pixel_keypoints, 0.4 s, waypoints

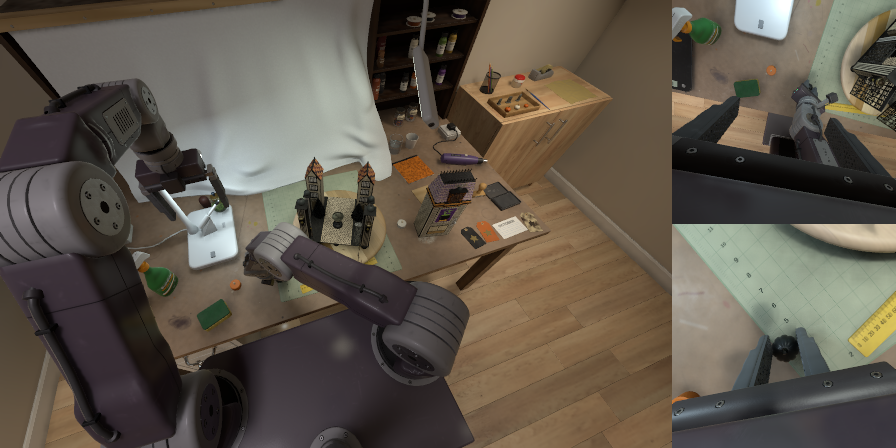R -209 193 994, 5 31 95, 98 16 -11, 32. L -323 -39 630, 0 56 83, 95 -26 18, 110. Camera 957, 0 -56 -83

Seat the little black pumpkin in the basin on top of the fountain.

R434568494438573494448577496 L337419500391464500334485500
